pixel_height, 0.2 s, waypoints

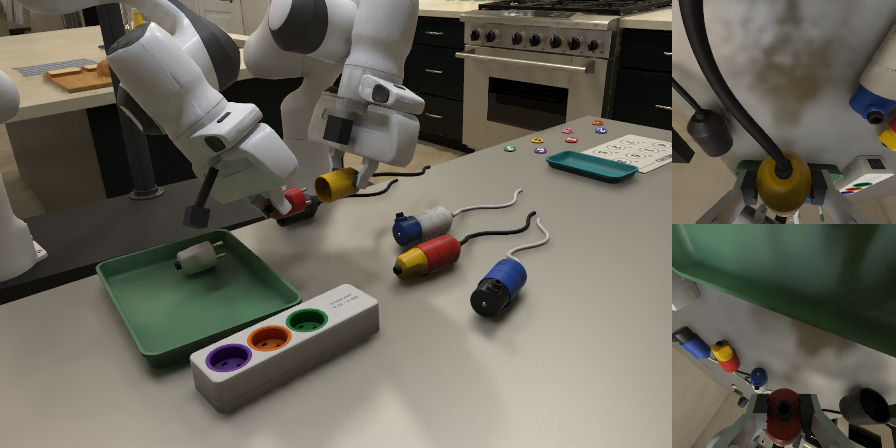R -106 315 768, 55 83 0, -59 39 71, 23. L -1 307 853, -29 93 -24, 63 0 -77, 40. Camera 400, -3 41 91, 100 6 0

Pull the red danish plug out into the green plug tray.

R248215087509505509477 L348185077501500500490
